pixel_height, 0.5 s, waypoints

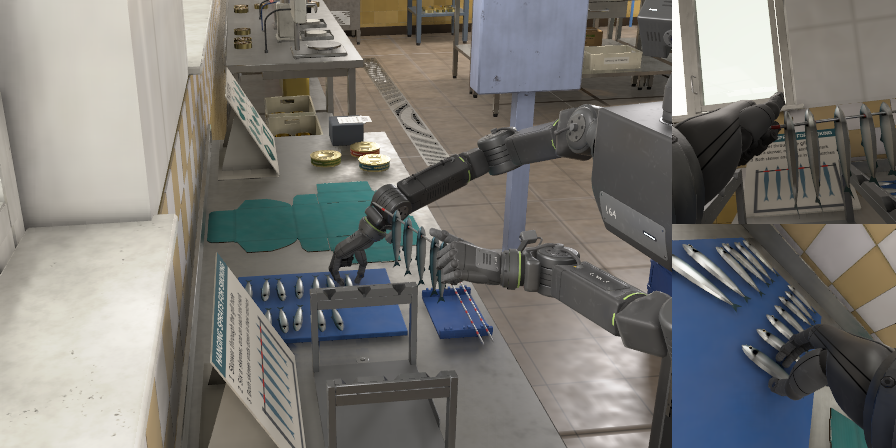R 15 862 1724, 0 100 0, -100 0 -5, 23, tips 13 22 104, 20 58 105, 5 58 106, -8 34 56, -18 33 50. L 147 612 1264, -74 50 45, 66 66 35, 0, tips 46 -84 65, 19 -39 47, 4 -38 45, -11 -35 39, -25 -37 43. Base. Camera 890, -1 39 92, 100 2 0

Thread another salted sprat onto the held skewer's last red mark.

R348280024500500500493t500502500i500496500m500494499r500500500l500500500 L431266278500500500500t500500500i500499499m500498499r500498499l500499500 B500500500
